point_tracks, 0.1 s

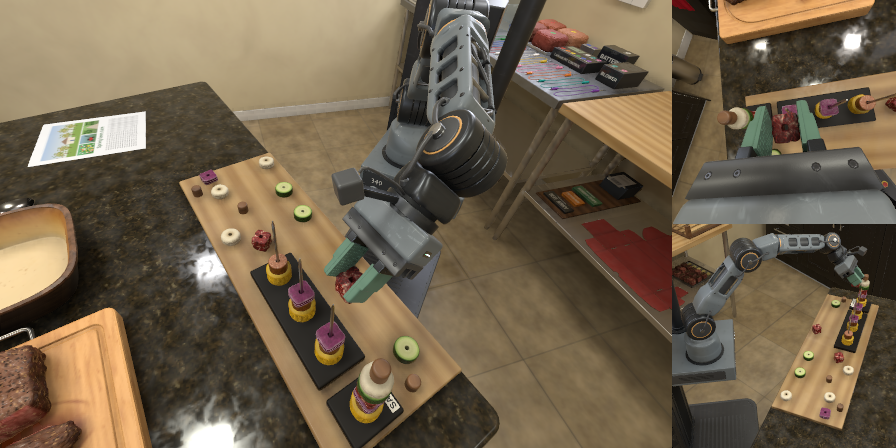R 16 67 388, -62 75 23, -56 -63 54, 32. Base. Camera 552, 5 -68 -74
0: (416.2, 202.6, 0.361)
1: (361.2, 294.8, 0.374)
2: (336.3, 263.8, 0.402)
base: (0.000, 0.000, 0.000)

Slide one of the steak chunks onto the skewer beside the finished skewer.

0: (406.3, 208.0, 0.356)
1: (350.0, 300.1, 0.370)
2: (326.9, 269.9, 0.397)
